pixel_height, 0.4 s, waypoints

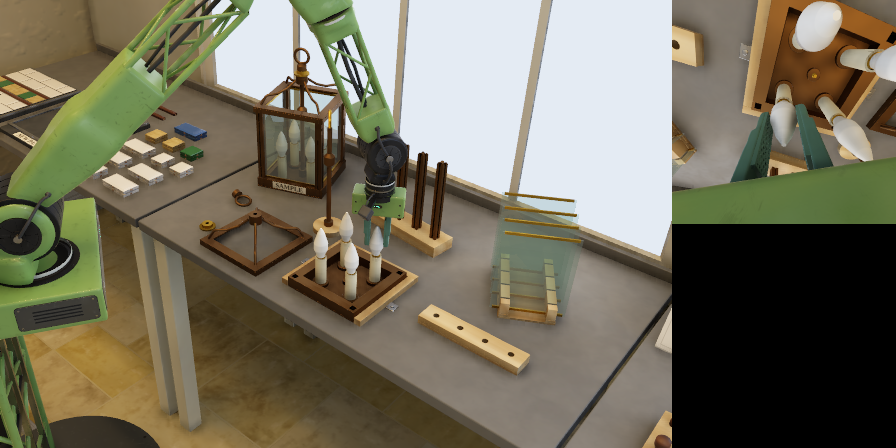R 106 919 1334, 0 100 0, -99 0 15, 30. Base. Camera 1029, 1 54 84, 100 -2 0

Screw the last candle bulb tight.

R375243110500575500495 B500500500
